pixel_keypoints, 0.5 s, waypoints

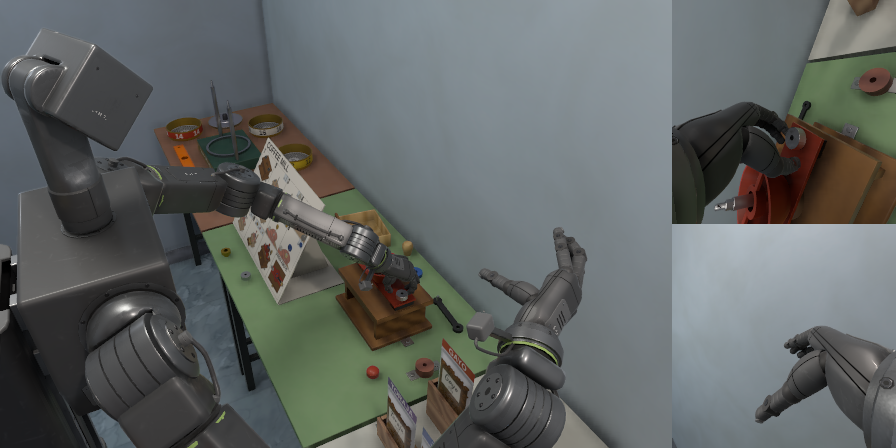R 227 39 692, -16 -50 85, 88 -47 -11, 81, tips 13 -10 103, 18 89 104, 3 90 105, -11 90 102, -24 88 86. L 151 156 1370, 2 61 79, -100 5 -2, 28, tips 12 -19 105, 20 -61 105, 5 -59 105, -8 -34 56, -18 -33 50. Base. Camera 1058, -5 -82 -57

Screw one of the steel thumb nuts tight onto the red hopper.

R734641499 L572566481559609482577607482t499500500i499506500m500500500r500500500l500500500 B500500500
